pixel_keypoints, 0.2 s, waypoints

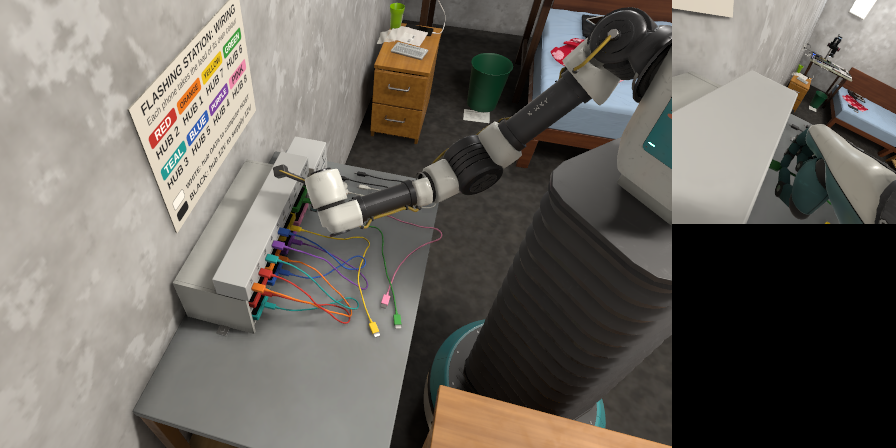R -50 -51 1207, -23 55 81, 28 -75 59, 0, tips 16 38 106, 19 52 109, 6 45 63, -10 43 56, -22 42 51. Base. Camera 1768, 0 -65 -76

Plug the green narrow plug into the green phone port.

R488420499476472497479460501t504512492i503489490m500499501r500500501l501500501 B500500500
